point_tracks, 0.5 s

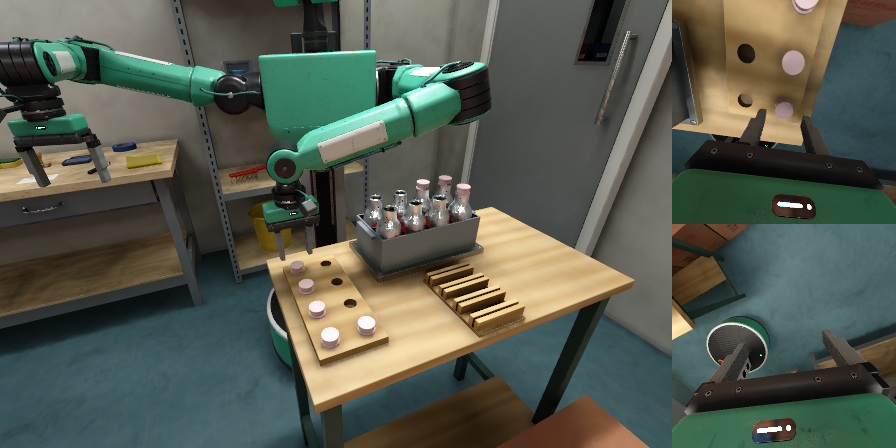R -539 -94 654, 4 88 48, -99 9 -7, 110. L -91 61 721, 4 88 47, -94 20 -29, 52. Base. Camera 466, -4 -88 -48
0: (45.2, 116.7, 0.596)
1: (106.1, 174.9, 0.658)
2: (39.4, 179.6, 0.649)
10: (289.1, 201.9, 0.664)
11: (279.1, 253.7, 0.711)
12: (310.0, 246.6, 0.732)
base: (0.000, 0.000, 0.000)

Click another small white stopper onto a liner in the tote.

0: (45.3, 116.6, 0.596)
1: (106.2, 174.9, 0.658)
2: (39.4, 179.5, 0.649)
10: (290.6, 215.9, 0.680)
11: (280.7, 265.6, 0.726)
12: (310.9, 258.4, 0.747)
